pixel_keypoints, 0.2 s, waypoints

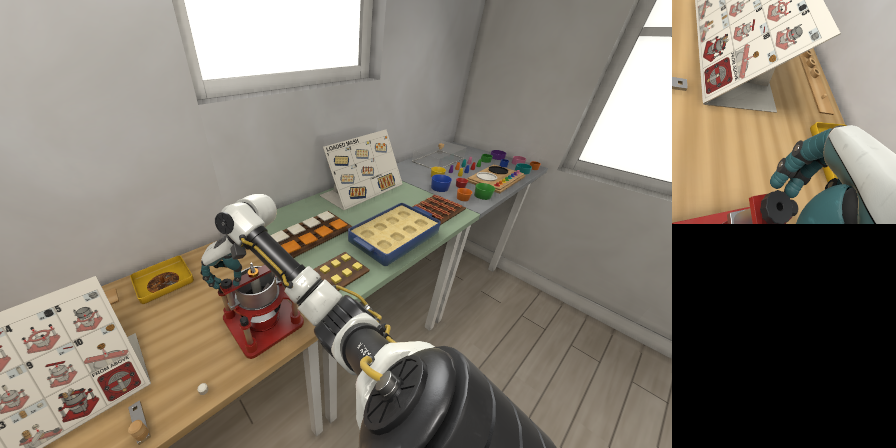R -277 145 731, 1 82 57, -100 3 -2, 31, tips 15 24 124, 24 70 126, 6 70 125, -10 40 66, -21 39 59. Base. Camera 746, 0 -83 -56

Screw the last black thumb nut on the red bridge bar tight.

R379528502398580510381588490t500505500i500495500m500495500r500501500l500500500 B500500500
